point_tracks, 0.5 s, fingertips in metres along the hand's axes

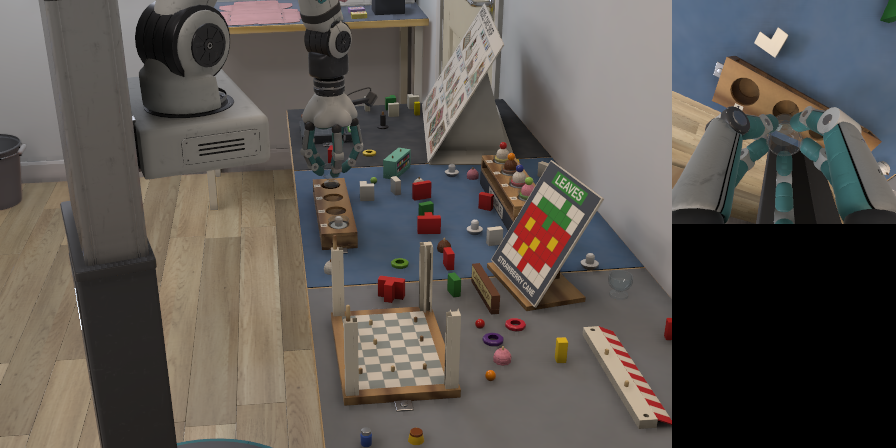R -10 -115 1806, 2 91 42, -34 40 -85, 34, tips 0 -23 147, 23 -8 147, 15 21 147, -15 21 147, -24 -7 146. Base. Camera 756, -3 -91 -42
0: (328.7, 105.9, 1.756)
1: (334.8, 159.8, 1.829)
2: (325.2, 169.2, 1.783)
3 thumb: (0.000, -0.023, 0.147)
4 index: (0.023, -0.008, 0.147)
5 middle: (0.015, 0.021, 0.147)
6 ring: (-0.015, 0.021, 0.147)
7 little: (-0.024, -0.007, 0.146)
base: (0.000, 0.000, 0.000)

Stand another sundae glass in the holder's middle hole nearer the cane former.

0: (330.3, 128.6, 1.773)
1: (335.0, 182.4, 1.840)
2: (328.2, 189.7, 1.807)
3 thumb: (0.000, -0.014, 0.143)
4 index: (0.011, -0.004, 0.141)
5 middle: (0.009, 0.010, 0.141)
6 ring: (-0.007, 0.011, 0.141)
7 little: (-0.015, -0.003, 0.142)
